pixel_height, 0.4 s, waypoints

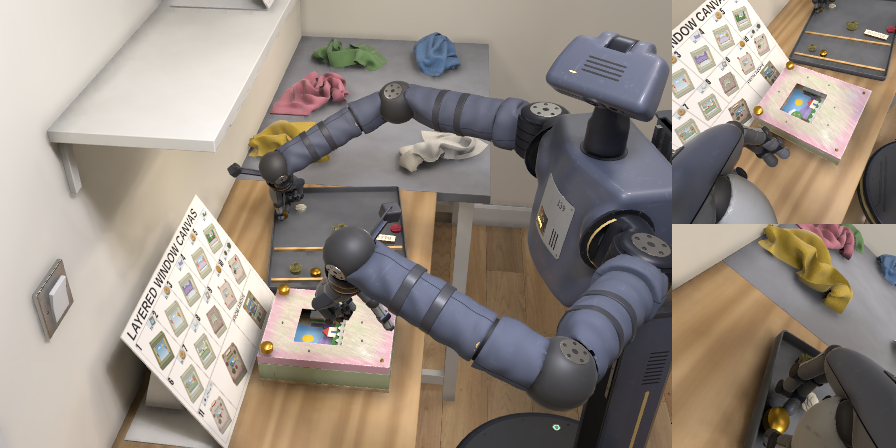R -154 1141 1638, 0 100 0, 15 0 99, 19, tips 15 28 124, 23 62 125, 6 63 125, -9 40 59, -21 40 54. L 32 859 940, 44 90 5, 66 -29 -69, 77, tips 15 -1 124, 24 -92 126, 6 -93 125, -10 -40 66, -21 -39 60. Base. Camera 1165, -1 59 81, 100 2 0

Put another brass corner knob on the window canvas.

R282196074500493500485t500508498i499495499m500496499r499501497l500501498 L365315306500500500501t500501500i500499500m500500500r500500500l501500499 B500500500
